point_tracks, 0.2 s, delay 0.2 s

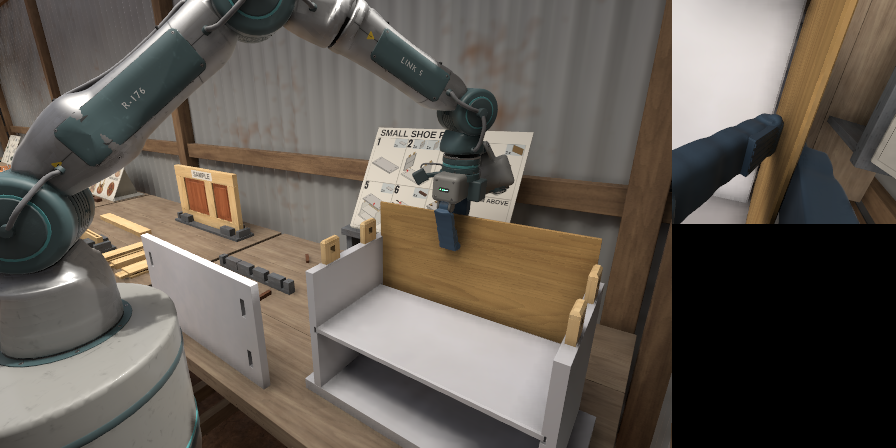R 222 42 742, 2 93 36, 65 -28 71, 3. Base. Camera 1361, -5 -94 -33
0: (457.7, 184.0, 0.699)
1: (448.9, 247.0, 0.734)
2: (454.2, 243.0, 0.751)
base: (0.000, 0.000, 0.000)

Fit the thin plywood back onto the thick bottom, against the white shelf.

0: (455.5, 217.0, 0.720)
1: (447.6, 276.4, 0.756)
2: (452.0, 272.6, 0.770)
